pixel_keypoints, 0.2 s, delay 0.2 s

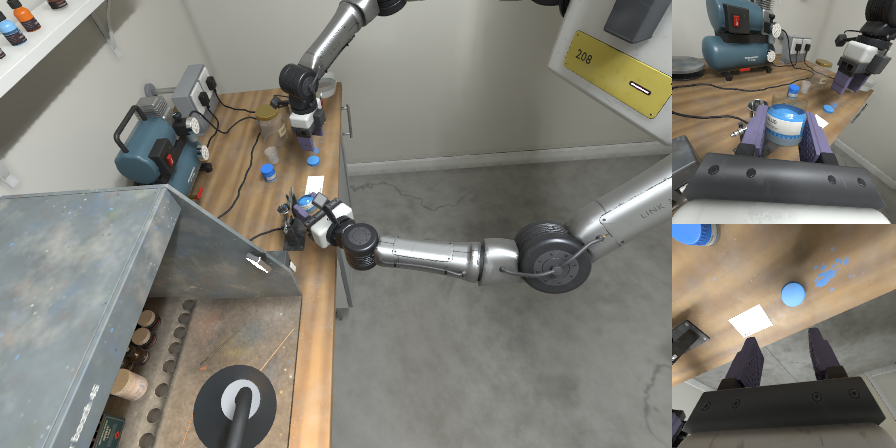R -68 -242 979, 13 60 79, 34 -77 54, 57. L -64 -39 790, -66 -49 56, 73 -59 34, 39. Base. Camera 731, -12 -60 -79

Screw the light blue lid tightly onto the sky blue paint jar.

R466334570467397566480373560 L493516455469477482453497486 B500500500
